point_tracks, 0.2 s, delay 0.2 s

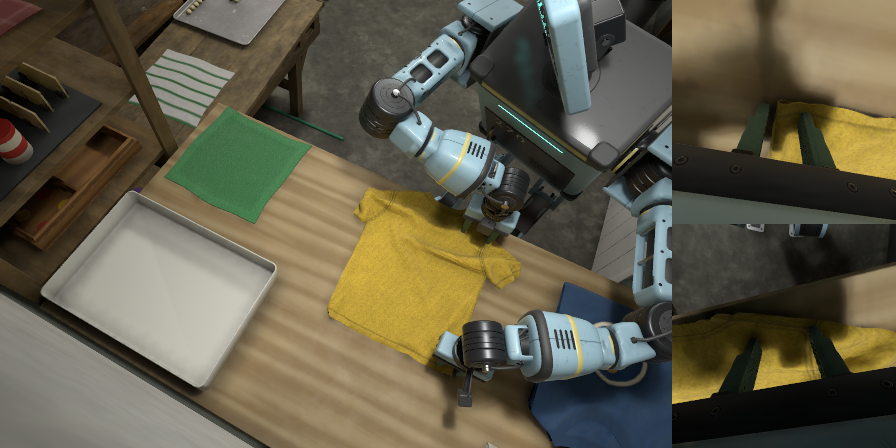R 356 24 1107, -4 46 89, 89 43 -18, 53. L 249 307 954, -5 46 89, -88 -44 18, 33. Base. Camera 991, 4 -46 -89
0: (493.6, 209.1, 1.001)
1: (462.7, 226.1, 1.114)
2: (490.3, 238.7, 1.100)
10: (467.1, 353.4, 0.848)
11: (438.5, 358.4, 0.959)
12: (461.3, 370.6, 0.950)
base: (0.000, 0.000, 0.000)

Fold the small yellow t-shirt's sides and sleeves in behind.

0: (492.9, 209.9, 1.004)
1: (462.3, 226.7, 1.117)
2: (489.7, 239.2, 1.104)
10: (463.6, 352.3, 0.852)
11: (439.5, 359.4, 0.961)
12: (455.0, 367.6, 0.955)
